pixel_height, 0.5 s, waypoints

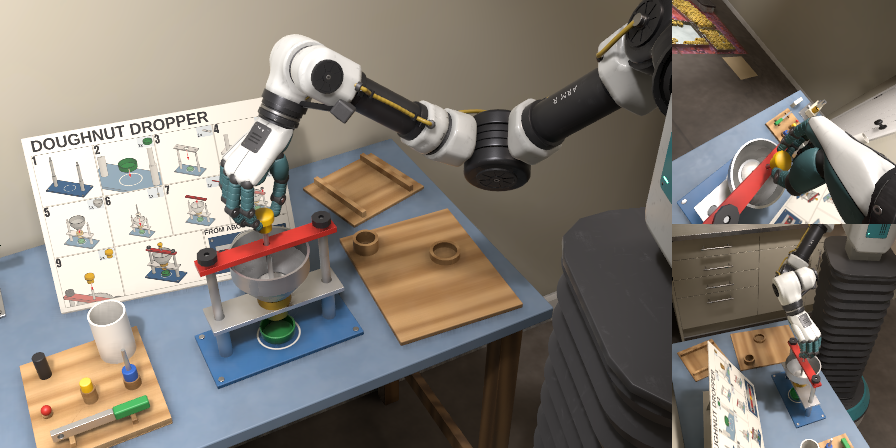R -143 744 942, -1 100 -1, -71 -1 -70, 23, tips 15 28 124, 21 65 125, 4 66 125, -13 59 122, -28 61 109. Base. Camera 1000, -3 63 78, 100 5 0

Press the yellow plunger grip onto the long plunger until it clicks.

R267224236500500499485t504532487i499482493m501490496r500500500l500500500 B500500500
